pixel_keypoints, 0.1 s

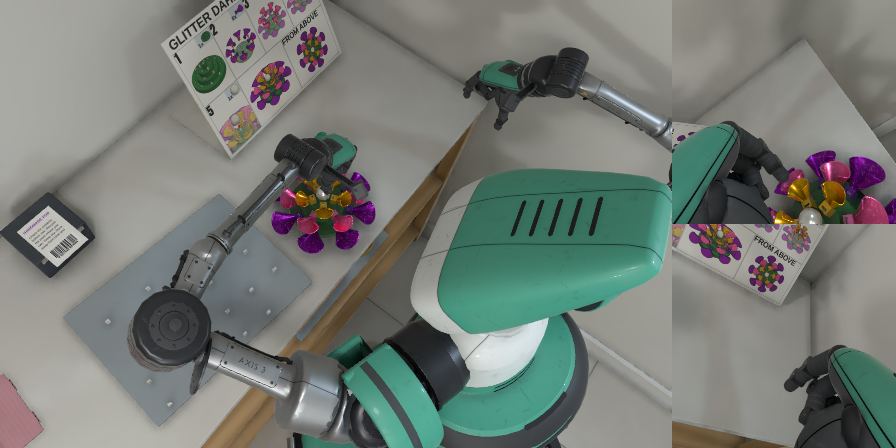R 291 -230 1150, -7 44 89, -59 -74 33, 52, tips 15 1 125, 15 92 126, 6 43 74, -10 40 66, -22 39 59. L 1 -87 1112, -7 43 90, -55 74 -40, 25, tips 15 -19 124, 15 -75 126, 7 -44 74, -10 -40 66, -21 -39 60. Camera 1938, 8 -44 -89

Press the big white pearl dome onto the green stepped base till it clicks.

done
